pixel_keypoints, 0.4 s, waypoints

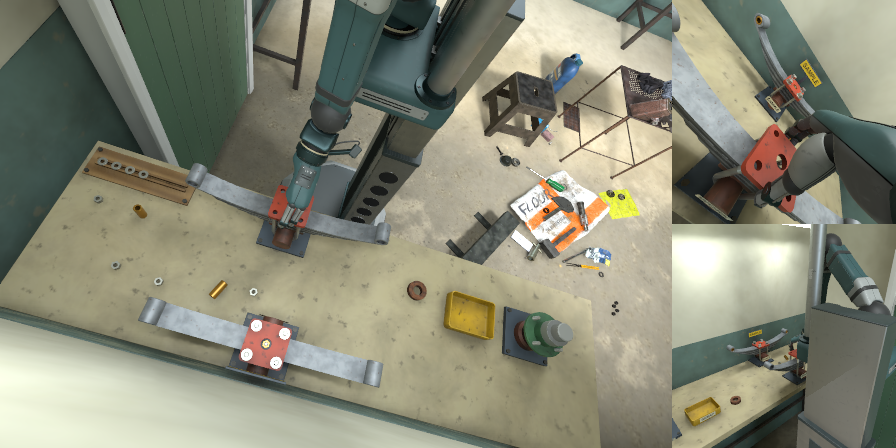R -99 -40 770, -37 32 87, -24 87 -42, 78, tips 15 -1 126, 22 92 126, 4 92 126. Base. Camera 866, 21 -36 -91

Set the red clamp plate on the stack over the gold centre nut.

R470447527461455519450500528t502538499i499472498m500486499 B500500500
